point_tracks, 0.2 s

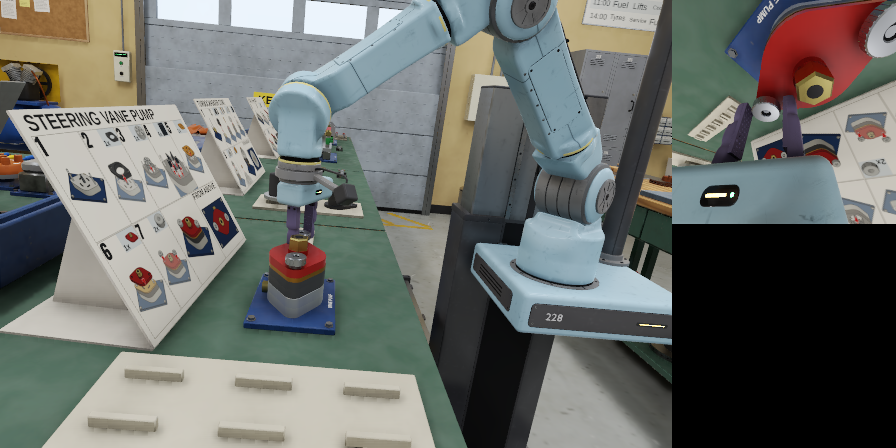R -64 19 689, -9 96 27, -45 21 -87, 37. Camera 312, 9 -96 -28
0: (299.0, 157.7, 0.657)
1: (303.3, 231.0, 0.714)
2: (283.8, 239.4, 0.665)

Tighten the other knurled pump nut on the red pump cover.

0: (304.5, 157.8, 0.654)
1: (300.3, 229.9, 0.715)
2: (298.2, 241.1, 0.660)
